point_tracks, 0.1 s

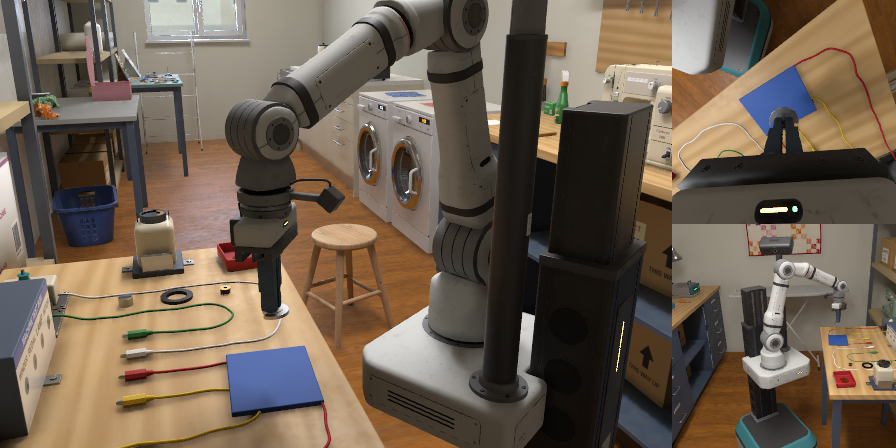R -85 100 807, 2 95 31, -22 30 -93, 4. Base. Camera 474, -1 -95 -31
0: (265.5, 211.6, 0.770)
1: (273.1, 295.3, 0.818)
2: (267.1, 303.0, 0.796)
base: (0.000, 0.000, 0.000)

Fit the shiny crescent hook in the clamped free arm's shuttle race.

0: (250.2, 187.5, 0.795)
1: (260.8, 270.7, 0.841)
2: (251.6, 275.8, 0.824)
